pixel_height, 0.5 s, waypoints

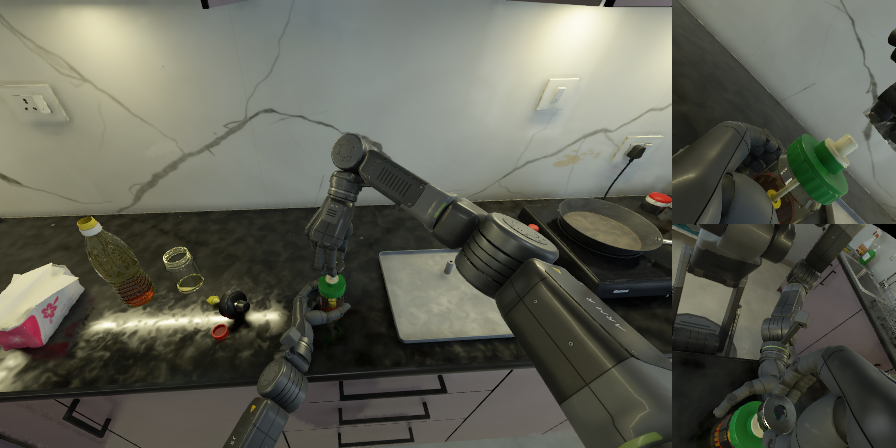R -1 442 399, 0 100 0, -48 0 -88, 31, tips 15 24 124, 25 70 125, 7 70 125, -10 43 56, -22 42 51. L -6 562 404, 78 13 61, 62 -1 -79, 71, tips 15 -4 124, 21 -90 126, 4 -90 125, -13 -90 122, -27 -90 109. Base. Head -3 40. Camera 624, 0 64 77, 100 0 0

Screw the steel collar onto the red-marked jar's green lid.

R330265172500500500486t502525492i498487496m500487496r500500501l500500500 L332294063501500501499t500500500i500499500m500500500r500500500l499499500 B500500500 E501500
